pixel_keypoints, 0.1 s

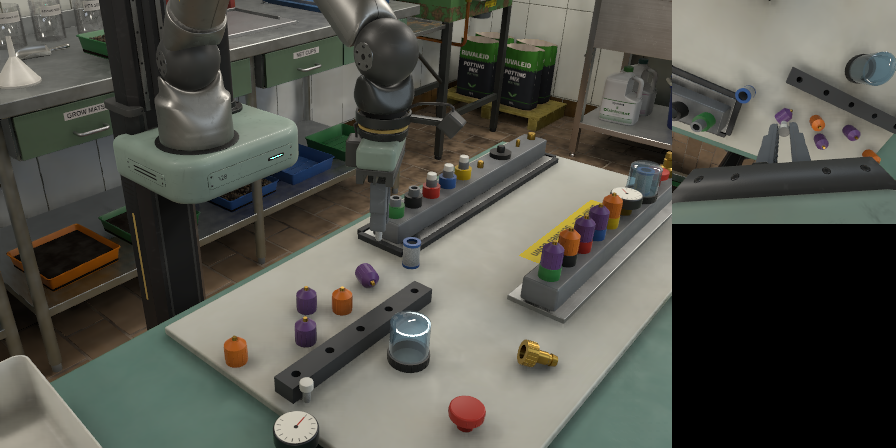R 59 -8 891, 0 88 48, -22 46 -86, 14. Camera 542, 0 -88 -48

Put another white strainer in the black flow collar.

R559333545556449536554459550
